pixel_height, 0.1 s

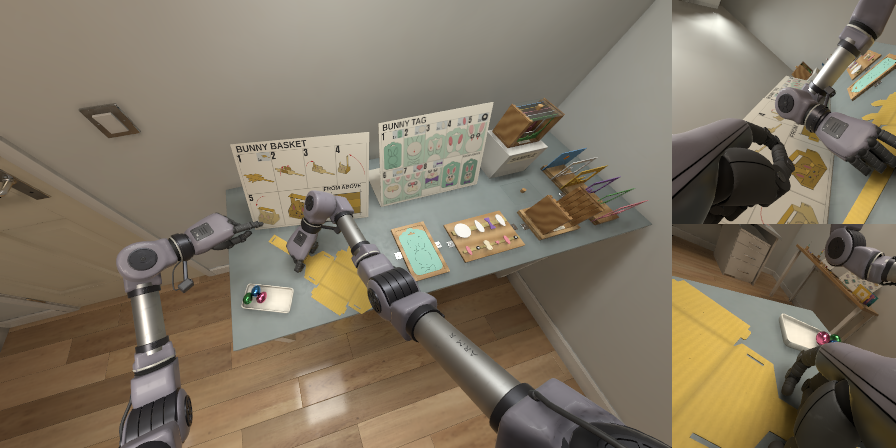R -101 730 271, -2 100 -2, -59 -3 -81, 29, tips 16 15 108, 23 75 110, 5 43 74, -11 40 65, -27 38 59. L -263 564 278, 21 89 41, -74 42 -53, 0, tips 33 -78 95, 26 -110 121, 5 -40 64, -11 -37 59, -27 -36 55. Base. Camera 728, 0 87 49, 100 0 0

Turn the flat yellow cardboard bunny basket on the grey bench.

R305257010500500500501t500499500i500501500m500500500r500500500l500500500 L241235165t500500500i500500500r500500500l500500501 B500500500
